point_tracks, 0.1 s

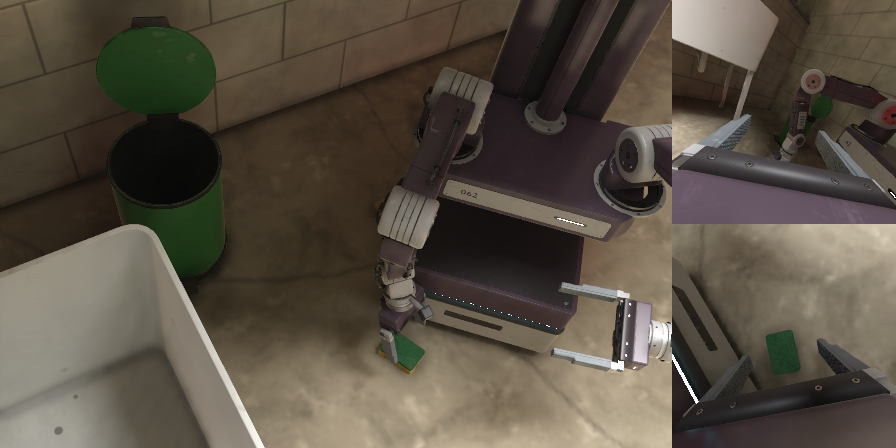R 161 260 1714, 15 67 73, -58 65 -48, 110. L 400 170 1320, -97 -20 11, 22 -90 37, 110. Camera 1668, 9 -55 -83
0: (400.7, 305.9, 1.626)
1: (420.4, 316.6, 1.745)
2: (389.7, 357.9, 1.682)
10: (631.1, 333.7, 1.308)
11: (565.8, 284.9, 1.345)
12: (557.7, 355.0, 1.296)

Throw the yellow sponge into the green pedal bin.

0: (402.9, 311.5, 1.650)
1: (421.0, 321.1, 1.769)
2: (390.8, 362.0, 1.707)
10: (631.0, 333.8, 1.308)
11: (565.7, 285.1, 1.345)
12: (557.7, 355.1, 1.297)
